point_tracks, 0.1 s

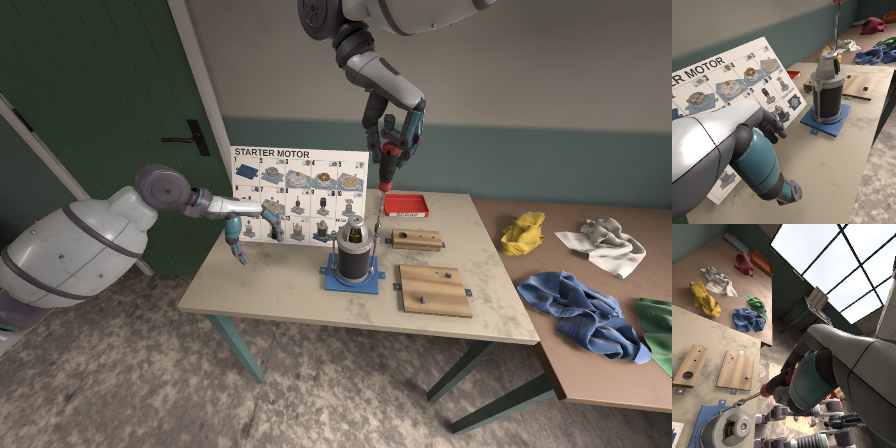R 101 -130 477, -2 84 54, 88 27 -39, 11, tips 22 37 152, 23 82 155, 9 55 79. L -197 56 647, 23 83 50, -66 52 -55, 84, tips 22 -6 153, 34 -110 155, 9 -110 154. Base. Camera 610, 0 -73 -69
0: (397.6, 84.1, 0.412)
1: (380.0, 154.1, 0.483)
2: (395.6, 156.8, 0.471)
3: (0.022, 0.037, 0.152)
4: (0.023, 0.082, 0.155)
5: (0.009, 0.055, 0.079)
10: (240.0, 204.6, 0.587)
11: (242.4, 256.3, 0.618)
12: (275.3, 233.8, 0.676)
13: (0.022, -0.006, 0.153)
14: (0.034, -0.110, 0.155)
15: (0.009, -0.110, 0.154)
base: (0.000, 0.000, 0.000)

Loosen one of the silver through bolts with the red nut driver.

0: (398.4, 83.5, 0.411)
1: (382.7, 154.1, 0.480)
2: (392.5, 156.2, 0.471)
3: (0.027, 0.078, 0.135)
4: (0.031, 0.041, 0.136)
10: (239.8, 204.4, 0.585)
11: (242.2, 256.3, 0.617)
12: (275.3, 233.6, 0.675)
13: (0.022, -0.005, 0.153)
15: (0.009, -0.111, 0.154)
